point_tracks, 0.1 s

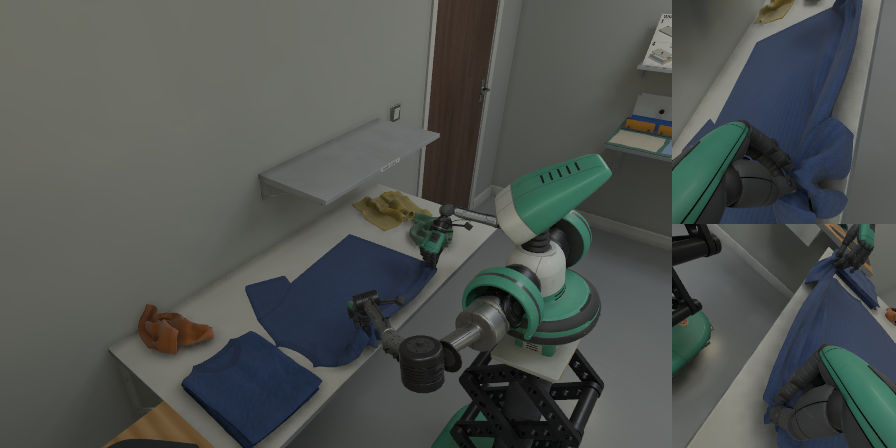R 378 163 1852, 2 85 53, -60 44 -67, 0, tips 15 37 125, 16 53 126, 6 45 63, -10 42 56, -22 41 51. L 94 324 1520, 2 85 52, 9 52 -85, 0, tips 16 -43 125, 22 -58 126, 5 -55 126, -12 -49 122, -27 -83 110. Base. Camera 1170, -2 -85 -53
0: (435.0, 239.3, 1.788)
1: (433.5, 263.6, 1.858)
2: (431.1, 266.2, 1.845)
3: (0.015, 0.037, 0.125)
4: (0.016, 0.053, 0.126)
5: (0.006, 0.045, 0.063)
6: (-0.010, 0.042, 0.056)
7: (-0.022, 0.041, 0.051)
10: (364.9, 295.6, 1.457)
11: (365.0, 326.8, 1.511)
12: (364.1, 322.4, 1.528)
13: (0.016, -0.043, 0.125)
14: (0.022, -0.058, 0.126)
15: (0.005, -0.055, 0.126)
16: (-0.012, -0.049, 0.122)
17: (-0.027, -0.083, 0.110)
base: (0.000, 0.000, 0.000)

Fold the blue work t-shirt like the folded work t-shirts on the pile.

0: (431.8, 234.3, 1.787)
1: (430.7, 258.9, 1.857)
2: (428.2, 261.4, 1.844)
3: (0.017, 0.057, 0.118)
4: (0.020, 0.032, 0.117)
5: (0.006, 0.044, 0.063)
6: (-0.011, 0.042, 0.056)
7: (-0.021, 0.041, 0.051)
10: (362.9, 293.6, 1.458)
11: (363.2, 324.9, 1.512)
12: (362.3, 320.6, 1.529)
13: (0.021, -0.088, 0.097)
14: (0.020, -0.032, 0.114)
15: (0.005, -0.040, 0.118)
